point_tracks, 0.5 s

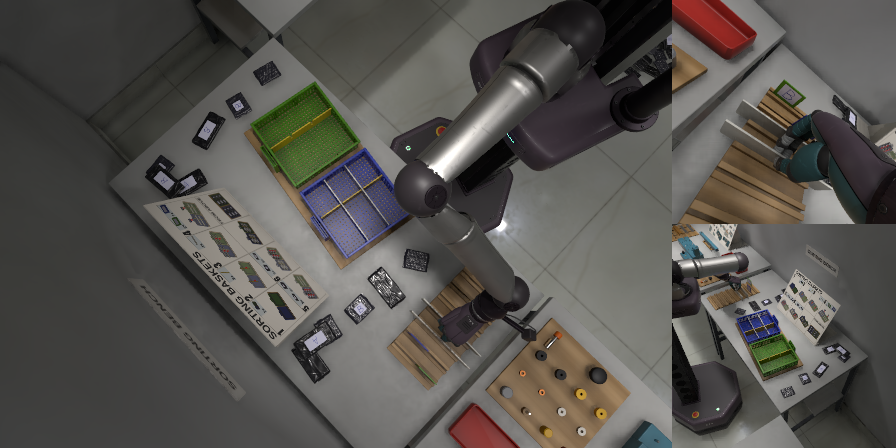R 302 270 1137, 0 16 99, -71 69 -11, 0, tips 15 40 125, 24 54 125, 6 53 126, -10 40 65, -22 39 58. Base. Camera 1972, 0 -16 -99
0: (466.5, 331.9, 1.019)
1: (455.5, 325.5, 1.138)
2: (450.2, 331.1, 1.136)
3: (0.015, 0.040, 0.125)
4: (0.024, 0.054, 0.125)
5: (0.006, 0.053, 0.126)
6: (-0.010, 0.040, 0.065)
7: (-0.022, 0.039, 0.058)
base: (0.000, 0.000, 0.000)

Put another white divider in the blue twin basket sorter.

0: (468.9, 332.2, 1.001)
1: (457.5, 325.6, 1.120)
2: (452.1, 331.2, 1.118)
3: (0.017, 0.060, 0.116)
4: (0.022, 0.045, 0.121)
5: (0.005, 0.042, 0.121)
6: (-0.010, 0.040, 0.059)
7: (-0.021, 0.040, 0.054)
